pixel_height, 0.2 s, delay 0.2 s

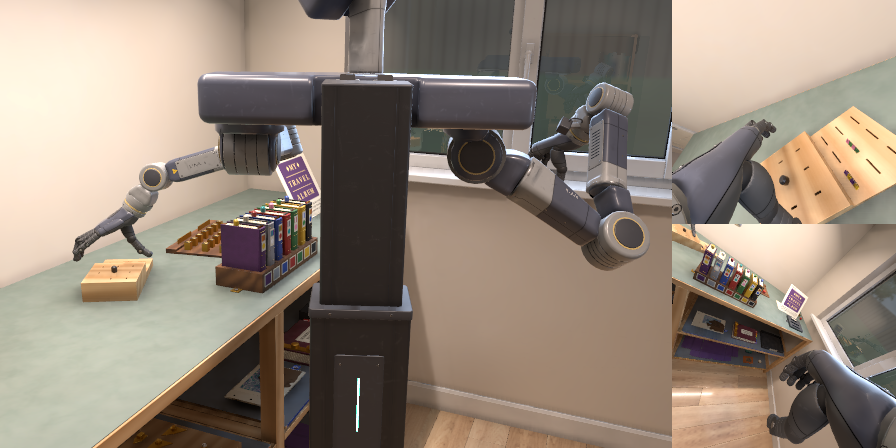R 474 300 1393, 0 99 14, -60 -11 80, 50, tips 15 14 124, 21 79 125, 4 79 125, -13 80 122, -27 82 109. L -530 514 1448, 0 100 -1, 99 0 13, 96, tips 15 34 108, 21 -128 109, 4 -129 110, -13 -128 107, -30 -123 86. Base. Camera 590, 0 28 96, 100 -2 0

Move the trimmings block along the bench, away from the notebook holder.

R542184290500500500501t500500500i500501500m500500500r500500500l500500500 L115272040500500500500t500482511i499512506m500506503r500501502l500501501 B500500500
